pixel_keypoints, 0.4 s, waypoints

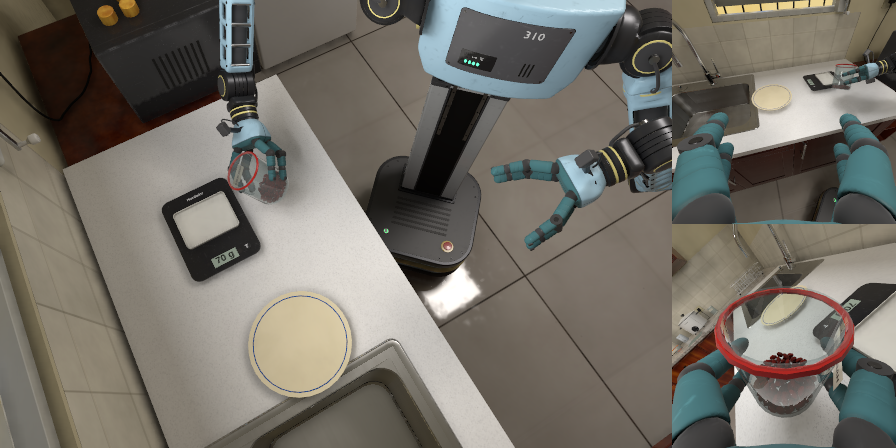R -164 -96 991, 26 96 -3, -83 24 49, 71, tips 19 -43 131, 19 45 131, -19 45 131, -19 -44 131. L 305 -30 760, -86 41 32, -27 -88 40, 112, tips 19 66 131, 19 -66 131, -19 -66 131, -19 66 131. Camera 1895, 0 -37 -93

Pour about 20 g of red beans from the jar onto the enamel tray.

R396378487414453478398464492t500516499i500474497m500472497r500526497 L751425500662424500695524500
